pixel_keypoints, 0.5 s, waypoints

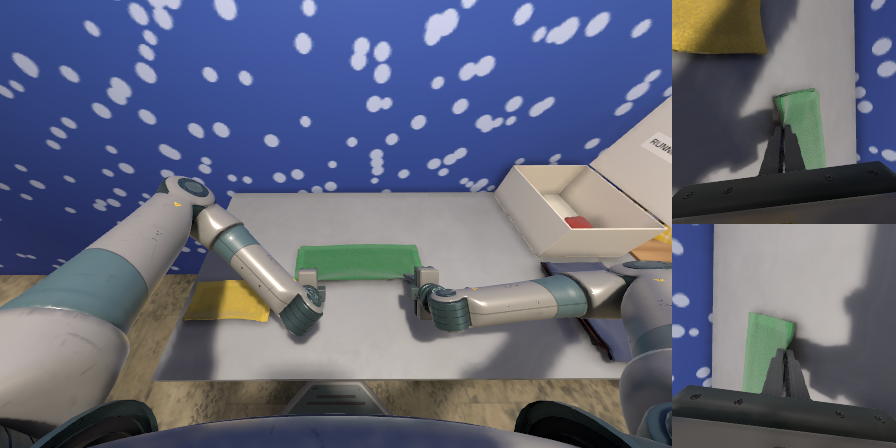R 235 178 729, -1 -1 100, 1 100 1, 6. L -73 181 727, -1 -1 100, -1 -100 -1, 5. Base. Head 0 49. Camera 691, 0 -66 -75

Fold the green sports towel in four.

R585595499571570499571587499 L472597501477572501477588501 B500500500 E500500
